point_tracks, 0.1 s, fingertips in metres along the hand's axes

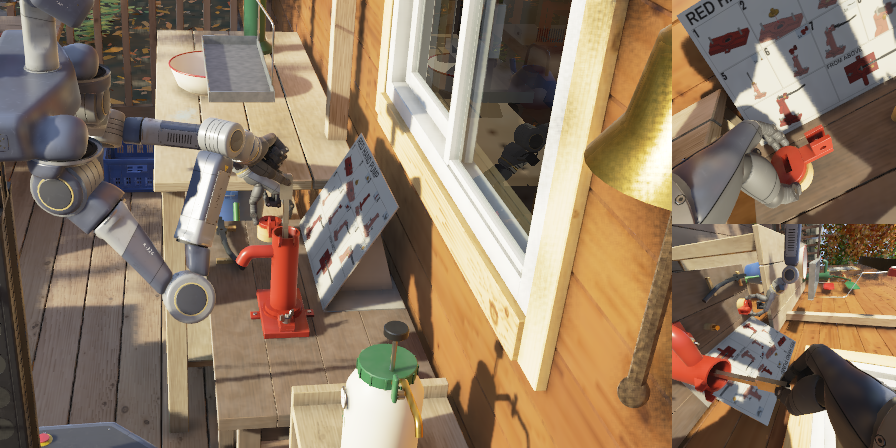R -104 -92 1871, 69 54 48, -22 -48 85, 0, tips 16 43 122, 17 51 124, 7 45 63, -10 43 56, -22 42 51. L -171 -11 2328, -2 96 27, -98 3 -18, 56, tips 16 -13 124, 24 -84 125, 6 -85 125, -10 -40 66, -21 -39 59. Base. Camera 1132, 6 -88 -47
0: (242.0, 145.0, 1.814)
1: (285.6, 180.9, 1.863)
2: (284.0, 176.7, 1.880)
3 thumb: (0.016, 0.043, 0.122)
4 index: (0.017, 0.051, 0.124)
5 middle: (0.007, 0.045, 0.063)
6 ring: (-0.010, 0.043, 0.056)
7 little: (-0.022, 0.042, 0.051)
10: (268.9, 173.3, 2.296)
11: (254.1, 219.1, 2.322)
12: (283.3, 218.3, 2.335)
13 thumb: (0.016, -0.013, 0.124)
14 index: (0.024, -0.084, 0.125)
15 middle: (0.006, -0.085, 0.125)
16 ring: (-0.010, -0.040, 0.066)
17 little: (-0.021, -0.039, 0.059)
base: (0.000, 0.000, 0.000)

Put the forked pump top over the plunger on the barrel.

0: (242.3, 163.6, 1.831)
1: (285.3, 199.1, 1.879)
2: (283.6, 194.8, 1.896)
3 thumb: (0.020, 0.076, 0.103)
4 index: (0.024, 0.017, 0.101)
6 ring: (-0.010, 0.042, 0.056)
7 little: (-0.021, 0.042, 0.051)
10: (269.0, 173.4, 2.296)
11: (257.6, 219.2, 2.323)
12: (280.2, 218.6, 2.334)
13 thumb: (0.016, -0.021, 0.123)
14 index: (0.023, -0.078, 0.125)
15 middle: (0.006, -0.079, 0.124)
16 ring: (-0.010, -0.040, 0.063)
17 little: (-0.021, -0.040, 0.057)
